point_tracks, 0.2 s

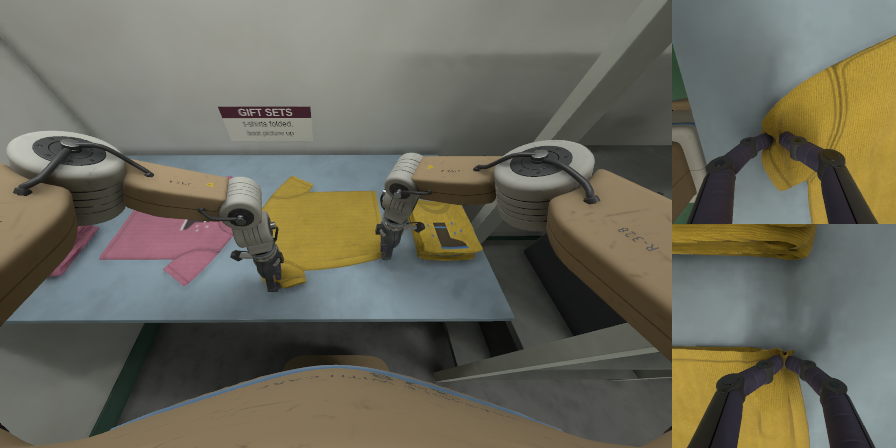R 148 86 694, 0 61 79, 0 79 -61, 0, tips 0 -8 146, 0 8 147. L -166 155 641, 0 61 79, 0 -79 61, 6, tips 0 3 146, 0 -20 146. Base. Head 0 52. Camera 619, 0 -61 -79
0: (390.3, 227.9, 0.599)
1: (382.3, 248.1, 0.700)
2: (383.1, 253.7, 0.688)
3: (0.000, -0.008, 0.146)
4: (0.000, 0.008, 0.147)
10: (266.6, 256.4, 0.546)
11: (277.6, 272.9, 0.649)
12: (276.2, 281.4, 0.633)
13: (0.000, 0.003, 0.146)
14: (0.000, -0.020, 0.146)
base: (0.000, 0.000, 0.000)
head: (0.002, 0.908)

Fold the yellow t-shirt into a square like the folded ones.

0: (390.2, 228.6, 0.600)
1: (382.2, 248.7, 0.701)
2: (383.1, 254.4, 0.689)
3: (0.000, 0.018, 0.130)
4: (0.000, -0.030, 0.121)
10: (266.7, 257.2, 0.548)
11: (277.4, 274.6, 0.649)
12: (276.3, 281.2, 0.636)
13: (0.000, -0.009, 0.139)
14: (0.000, 0.001, 0.138)
